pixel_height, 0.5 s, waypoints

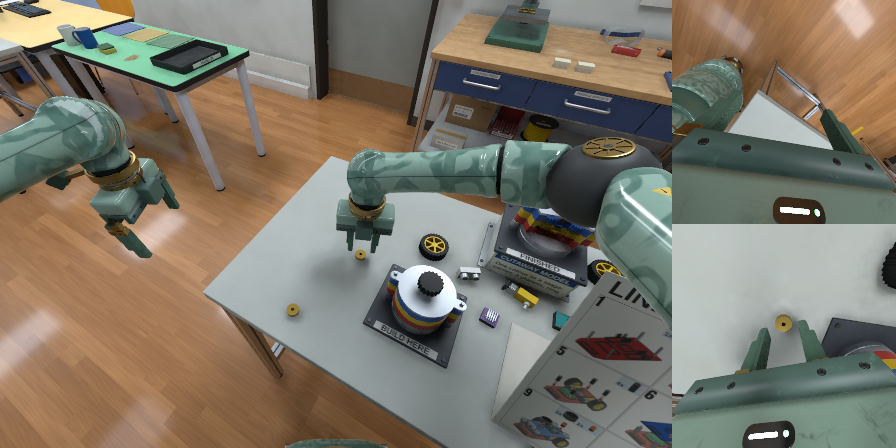R 59 523 375, 0 100 -1, 99 0 -13, 40. L -340 421 347, 0 100 1, 7 -1 100, 110. Base. Head 0 50. Camera 569, 0 77 64, 100 0 0

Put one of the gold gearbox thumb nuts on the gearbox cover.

R360249028500500500500 L158225149 B500500500 E499501
